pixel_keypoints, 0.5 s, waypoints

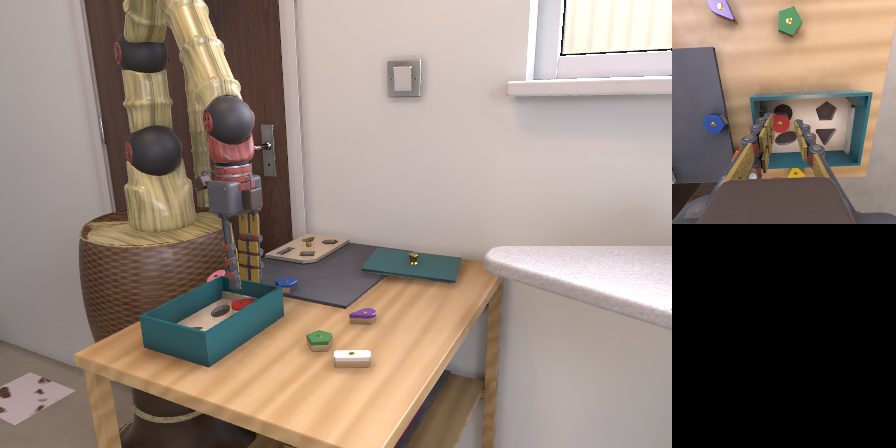R -171 92 957, 4 96 26, -49 25 -84, 34. Camera 436, -3 -96 -27

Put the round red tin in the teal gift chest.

R401479503415562517397584489
